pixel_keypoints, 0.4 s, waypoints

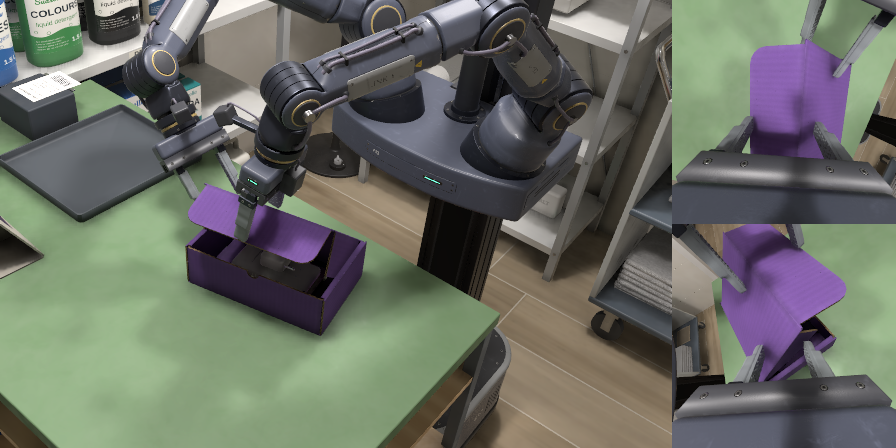R -189 -45 1217, 46 87 19, -81 50 -31, 55. L -114 -14 1121, -26 69 68, 46 -53 71, 86. Base. Camera 881, 8 -77 -63

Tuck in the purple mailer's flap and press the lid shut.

R348358500402441499365472501 L440396500441458500404513500 B500500500
